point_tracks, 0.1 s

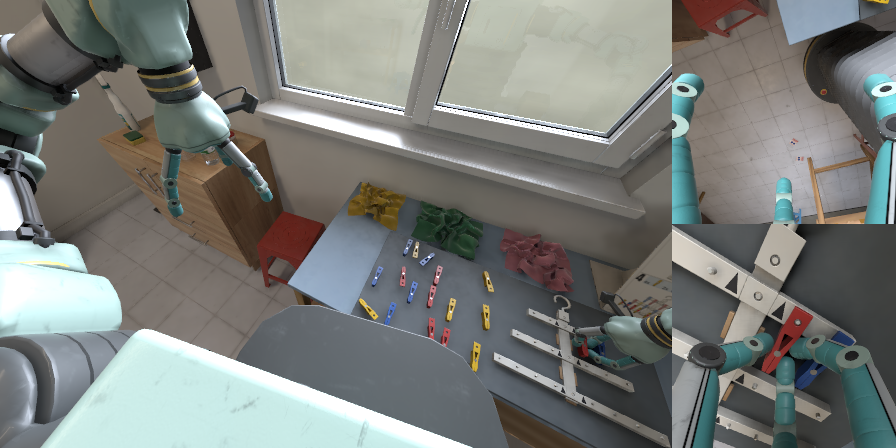R 655 320 583, -8 61 78, 87 43 -24, 15, tips 0 -19 147, 11 8 144, -10 8 145. L -199 -68 397, 0 65 76, 96 21 -18, 142, tips 0 82 147, 71 -41 147, -71 -41 147. Base. Camera 678, 0 -65 -76
0: (639.7, 335.7, 0.489)
1: (579.1, 342.1, 0.588)
2: (594.3, 349.5, 0.579)
3: (0.000, -0.019, 0.147)
4: (0.011, 0.008, 0.144)
5: (-0.010, 0.008, 0.145)
10: (189.2, 116.4, 0.306)
11: (264.1, 193.3, 0.383)
12: (184.6, 176.7, 0.412)
13: (0.000, 0.082, 0.147)
14: (0.071, -0.041, 0.147)
15: (-0.071, -0.041, 0.147)
base: (0.000, 0.000, 0.000)

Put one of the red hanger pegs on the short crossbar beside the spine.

0: (644.0, 335.6, 0.481)
1: (580.6, 341.7, 0.580)
2: (598.8, 350.6, 0.570)
3: (0.000, -0.023, 0.146)
4: (0.015, 0.009, 0.144)
5: (-0.014, 0.009, 0.145)
10: (189.3, 116.4, 0.306)
11: (264.1, 193.3, 0.383)
12: (184.7, 176.7, 0.412)
